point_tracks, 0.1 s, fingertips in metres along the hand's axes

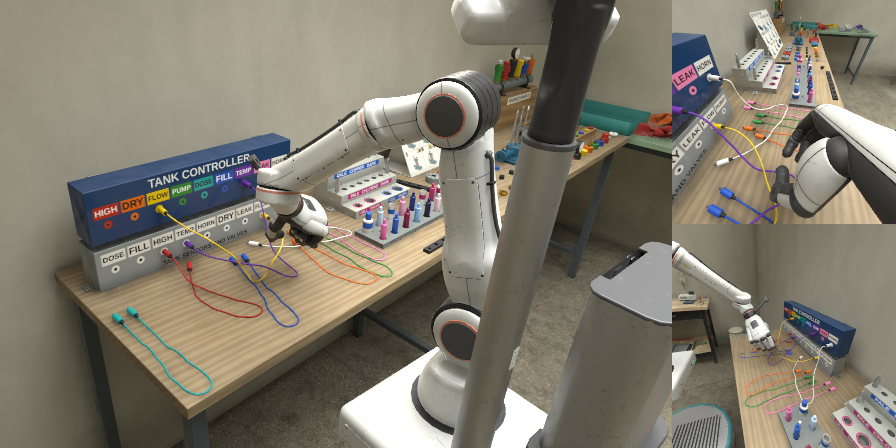R -127 33 1300, -42 57 71, 78 -17 60, 6, tips 24 47 154, 25 87 157, 9 62 105, -14 57 94, -31 55 85. Base. Camera 746, 6 -88 -46
0: (302.2, 207.6, 1.215)
1: (280.0, 236.9, 1.292)
2: (288.7, 235.0, 1.307)
3 thumb: (0.024, 0.047, 0.154)
4 index: (0.025, 0.087, 0.157)
5 middle: (0.009, 0.062, 0.105)
6 ring: (-0.014, 0.057, 0.094)
7 little: (-0.031, 0.055, 0.085)
base: (0.000, 0.000, 0.000)

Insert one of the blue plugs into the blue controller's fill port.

0: (281.8, 218.0, 1.208)
1: (262.5, 246.5, 1.288)
2: (271.5, 244.4, 1.302)
3 thumb: (0.024, 0.048, 0.155)
4 index: (0.025, 0.086, 0.156)
5 middle: (0.009, 0.062, 0.106)
6 ring: (-0.014, 0.057, 0.093)
7 little: (-0.030, 0.056, 0.084)
